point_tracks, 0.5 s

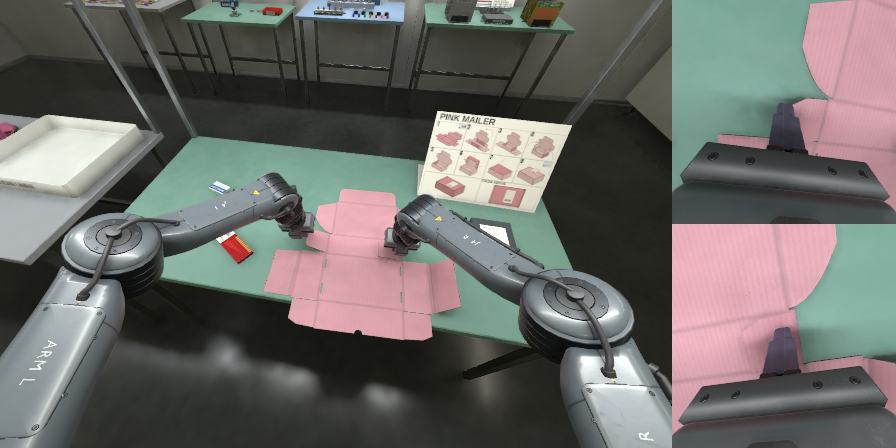R 193 73 818, 4 31 95, 99 10 -8, 0. L -101 26 823, 12 32 94, 99 4 -14, 0. Base. Head 8 52. Camera 711, 0 -62 -79
0: (402.6, 236.1, 0.704)
1: (391.6, 245.3, 0.819)
2: (397.8, 246.0, 0.817)
10: (294.1, 218.5, 0.710)
11: (307.0, 231.1, 0.822)
12: (301.0, 230.8, 0.825)
base: (0.000, 0.000, 0.000)
head: (0.138, 0.909)

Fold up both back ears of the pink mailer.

0: (402.3, 239.1, 0.710)
1: (391.4, 247.9, 0.825)
2: (397.6, 248.6, 0.824)
10: (317.9, 221.0, 0.703)
11: (330.2, 233.4, 0.813)
12: (324.1, 233.3, 0.816)
base: (0.000, 0.000, -0.001)
